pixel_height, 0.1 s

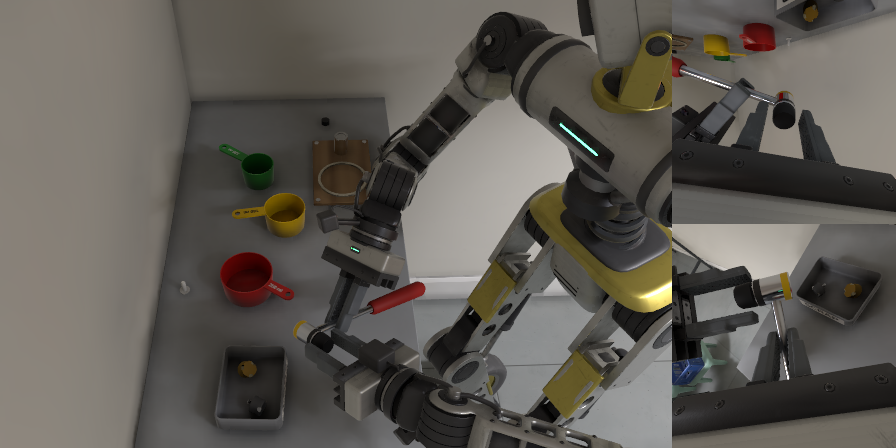R 4 839 584, -37 68 -64, -69 26 67, 11. L -12 813 525, -68 27 68, -73 -23 -65, 37. Base. Camera 991, 0 73 68, 100 0 0

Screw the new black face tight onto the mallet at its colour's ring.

R337319152500500500489 L325345178537485463500 B500500500
